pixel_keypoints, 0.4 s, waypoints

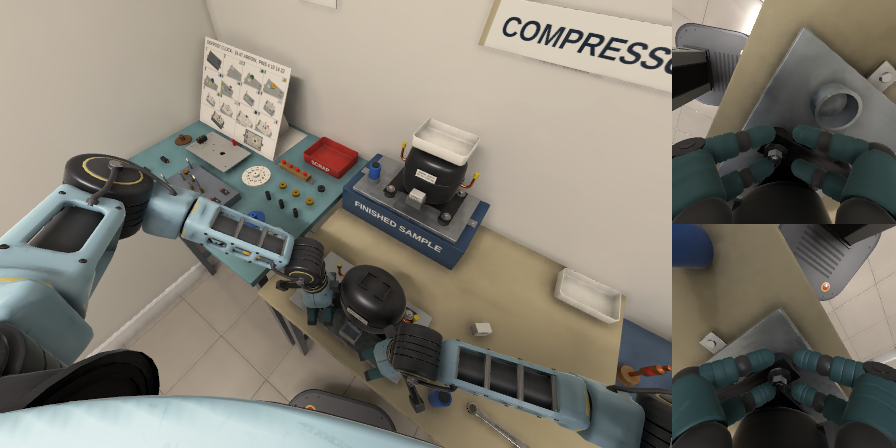R 113 297 605, -5 47 88, -95 24 -18, 15, tips 19 -15 109, 19 15 109, -19 15 109, -19 -16 110. L -25 201 677, 15 60 79, 7 -80 60, 14, tips 19 15 109, 19 -15 109, -19 -17 110, -19 15 109. Base. Camera 1492, 0 -59 -81

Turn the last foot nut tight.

R572690504565690504548699502i500500500m500499500r500502499 L476601480488619484487640483t500500500i500500500m500503499r500499500 B500500500
